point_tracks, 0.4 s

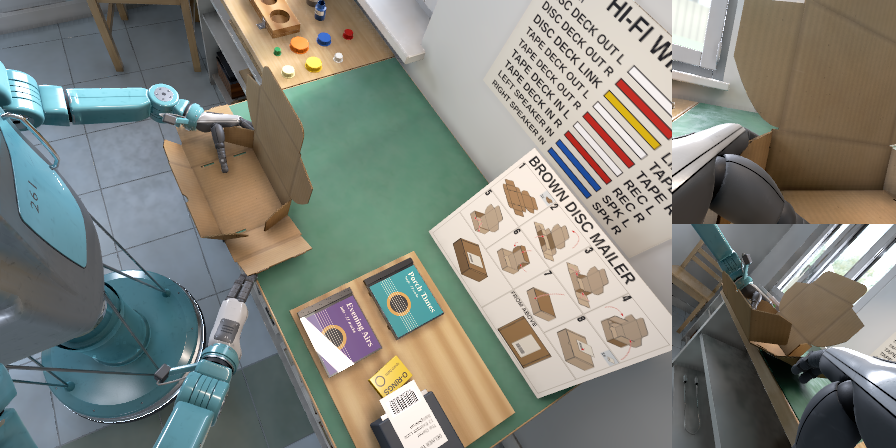R -200 178 859, -3 5 100, 29 -95 5, 96, tips 15 -27 115, 21 121 115, 4 120 117. L -216 -164 1016, 48 85 21, -85 51 -14, 96, tips 27 13 123, 21 -98 126, 4 -107 126. Base. Camera 1660, 14 -43 -89
0: (223.4, 321.4, 0.739)
1: (228.3, 337.8, 0.856)
2: (245.6, 283.0, 0.862)
3: (0.015, -0.027, 0.115)
4: (0.021, 0.121, 0.115)
5: (0.004, 0.120, 0.117)
10: (218.8, 109.9, 0.990)
11: (224.3, 166.9, 1.008)
12: (266.4, 143.3, 1.024)
13: (0.027, 0.013, 0.123)
14: (0.021, -0.098, 0.126)
15: (0.004, -0.107, 0.126)
base: (0.000, 0.000, 0.000)

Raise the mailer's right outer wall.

0: (222.2, 293.5, 0.713)
1: (226.6, 316.4, 0.827)
2: (249.8, 261.5, 0.837)
3: (0.015, -0.017, 0.120)
4: (0.021, 0.112, 0.120)
5: (0.004, 0.112, 0.122)
10: (217.9, 113.0, 0.995)
11: (223.7, 169.6, 1.017)
12: (265.4, 146.0, 1.029)
13: (0.003, 0.016, 0.120)
14: (0.021, -0.096, 0.127)
